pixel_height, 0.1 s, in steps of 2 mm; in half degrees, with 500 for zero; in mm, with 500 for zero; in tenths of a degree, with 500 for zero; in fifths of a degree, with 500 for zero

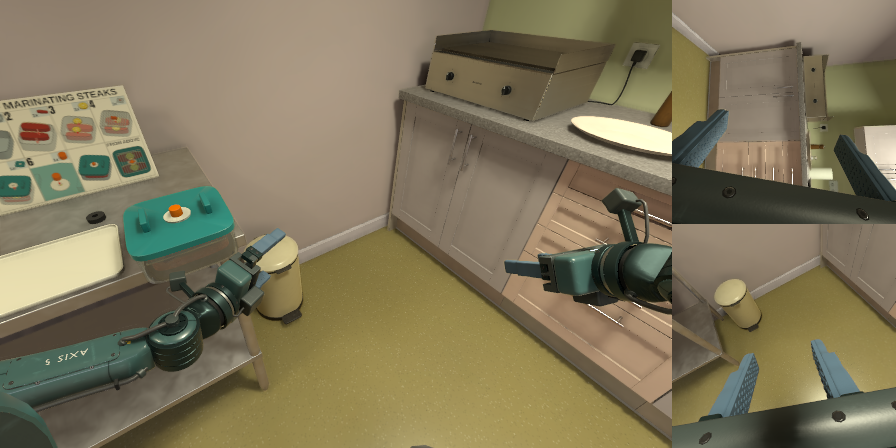R 313 357 355, -21 64 73, 97 3 26, 55. L -124 406 418, 43 13 89, 35 -93 -3, 110. Base. Head 14 38. Camera 1327, 0 61 79, 100 0 0

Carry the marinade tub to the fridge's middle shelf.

R529262485500500500500 L253258457503473492500 B500500500 E500500
